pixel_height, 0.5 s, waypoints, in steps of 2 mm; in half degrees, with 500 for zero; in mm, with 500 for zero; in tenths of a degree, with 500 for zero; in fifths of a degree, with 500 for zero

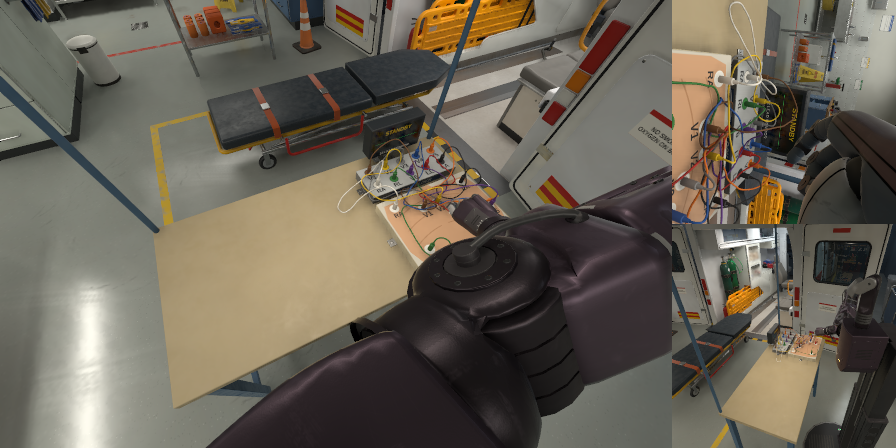R 296 486 336, 54 63 55, -72 0 70, 42, tips 13 2 99, 13 77 99, 5 36 63, -9 34 56, -18 33 50. Base. Head -40 57. Camera 1553, 0 84 54, 100 0 0

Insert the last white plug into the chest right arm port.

R472214534460521551501t500500500m500500500r500500500l500500500 B500500500
